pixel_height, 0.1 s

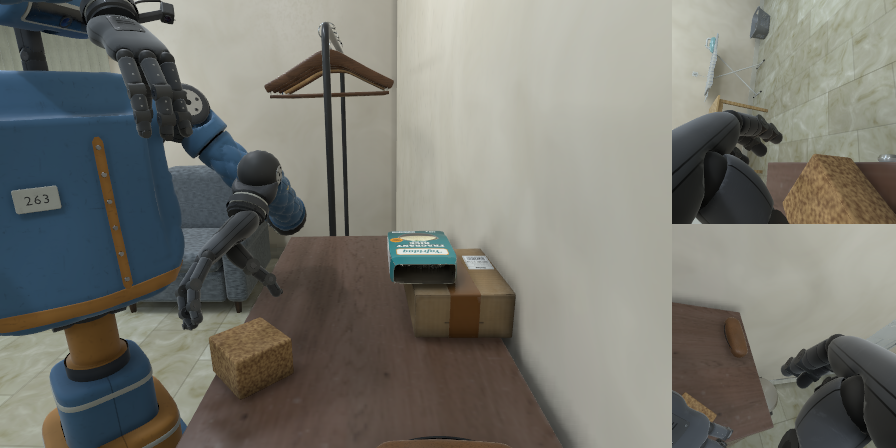R -228 22 547, 0 100 0, 66 0 -75, 96, tips 17 -13 122, 29 106 124, 6 107 125, -18 107 121. L -158 285 558, 32 87 -38, 77 0 64, 96, tips 17 22 117, 30 -115 118, 6 -116 120, -19 -116 116. Camera 387, -1 28 96, 100 4 0

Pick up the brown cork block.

R157124365500500500500 L236311093500500500500t500500500i500500500m500501500r500500500
